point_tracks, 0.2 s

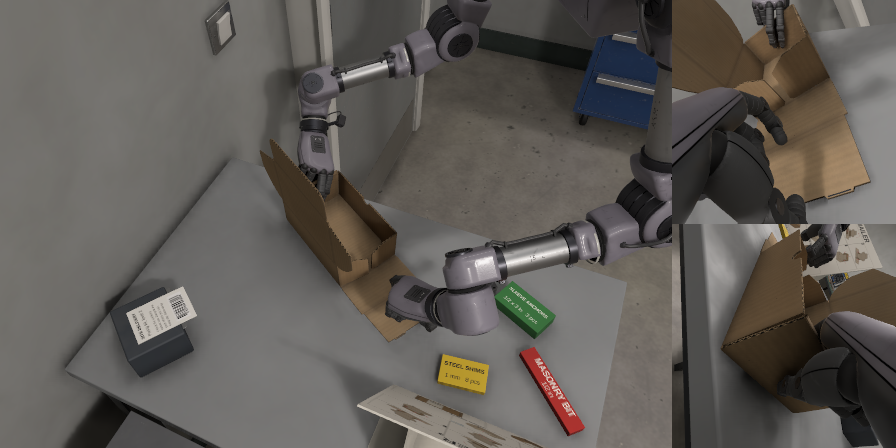R -58 -70 1321, -32 81 49, 37 59 -72, 4, tips 14 58 121, 23 74 126, 5 79 124, -12 42 54, -28 40 51. L 141 169 1116, -5 54 84, 71 61 -35, 32, tips 16 -14 112, 24 -79 113, 5 -44 74, -11 -40 67, -27 -37 60. Base. Camera 1012, -5 -62 -78
0: (326.5, 146.7, 1.262)
1: (308.1, 189.6, 1.329)
2: (311.7, 195.3, 1.312)
3: (0.014, 0.058, 0.121)
4: (0.023, 0.074, 0.126)
5: (0.005, 0.079, 0.124)
6: (-0.012, 0.042, 0.054)
7: (-0.028, 0.040, 0.051)
10: (418.5, 282.1, 1.015)
11: (418.4, 319.1, 1.107)
12: (398.0, 301.3, 1.126)
13: (0.016, -0.014, 0.112)
14: (0.024, -0.079, 0.113)
15: (0.005, -0.044, 0.074)
16: (-0.011, -0.040, 0.067)
17: (-0.027, -0.037, 0.060)
base: (0.000, 0.000, 0.000)

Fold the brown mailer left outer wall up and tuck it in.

0: (329.0, 149.7, 1.271)
1: (310.3, 191.9, 1.339)
2: (313.5, 196.9, 1.325)
3: (0.021, 0.085, 0.104)
4: (0.021, 0.047, 0.119)
5: (0.005, 0.069, 0.122)
6: (-0.012, 0.043, 0.056)
10: (419.1, 282.2, 1.019)
11: (419.4, 319.6, 1.110)
12: (399.6, 302.7, 1.128)
13: (0.016, -0.014, 0.111)
14: (0.024, -0.078, 0.111)
15: (0.005, -0.043, 0.074)
16: (-0.011, -0.040, 0.066)
17: (-0.027, -0.038, 0.060)
